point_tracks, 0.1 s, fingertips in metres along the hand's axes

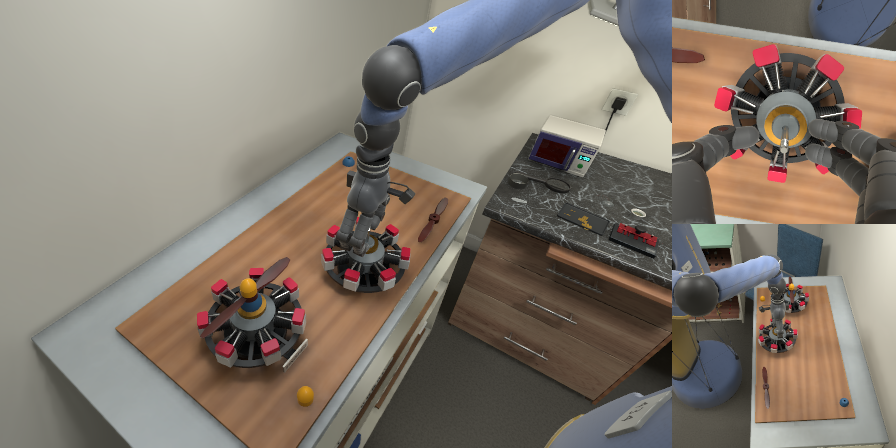R 64 26 815, -2 72 69, -50 59 -63, 53, tips 0 -40 165, 15 36 163, -15 36 163. Base. Camera 672, 4 -75 -66
0: (368.9, 192.2, 0.732)
1: (371.7, 224.8, 0.838)
2: (356.6, 245.5, 0.792)
3 thumb: (0.000, -0.040, 0.165)
4 index: (0.015, 0.036, 0.163)
5 middle: (-0.015, 0.036, 0.163)
base: (0.000, 0.000, 0.000)

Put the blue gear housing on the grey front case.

0: (360.7, 177.4, 0.746)
1: (364.5, 211.4, 0.852)
2: (349.3, 230.8, 0.806)
3 thumb: (0.000, -0.038, 0.163)
4 index: (0.015, 0.037, 0.164)
5 middle: (-0.015, 0.037, 0.165)
